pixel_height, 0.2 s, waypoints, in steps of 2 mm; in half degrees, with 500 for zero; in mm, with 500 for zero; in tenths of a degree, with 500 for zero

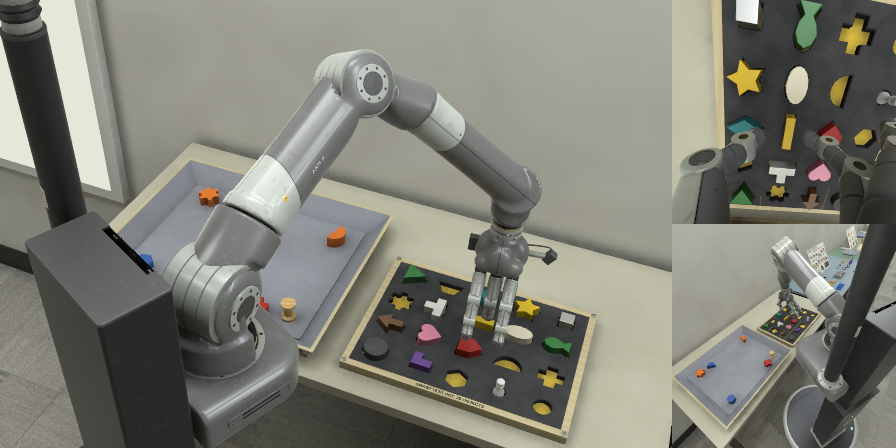R 342 1156 1172, -1 100 -3, -31 -3 -95, 49, tips 0 -37 176, 30 121 160, 0 35 178, -30 121 160. Base. Camera 2042, 1 64 77, 100 -2 0

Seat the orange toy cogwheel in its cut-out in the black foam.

R441277443499490500501t500500500i500503498m500501500r500503498
